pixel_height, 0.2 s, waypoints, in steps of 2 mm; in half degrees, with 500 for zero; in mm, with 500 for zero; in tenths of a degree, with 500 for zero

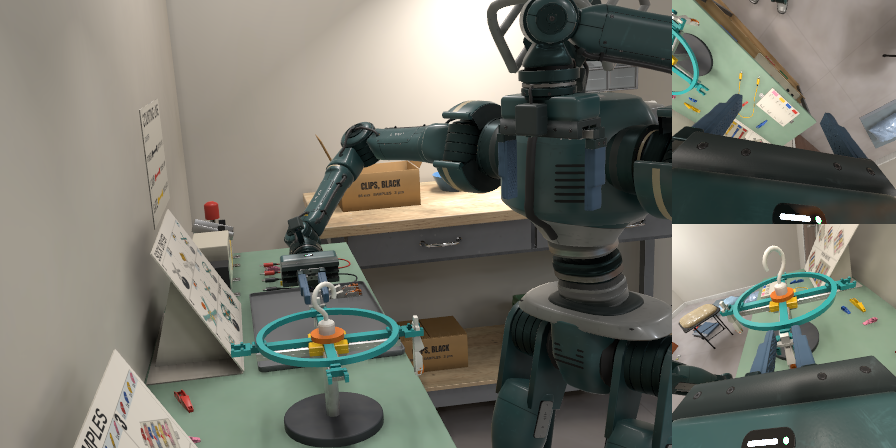R -69 461 1370, 14 27 -95, -99 0 -15, 23. L 248 204 936, 0 100 0, 63 0 -77, 110. Base. Camera 1476, -2 23 97, 100 7 0

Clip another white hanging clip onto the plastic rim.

R316294508518499503500 L548193636 B500500500
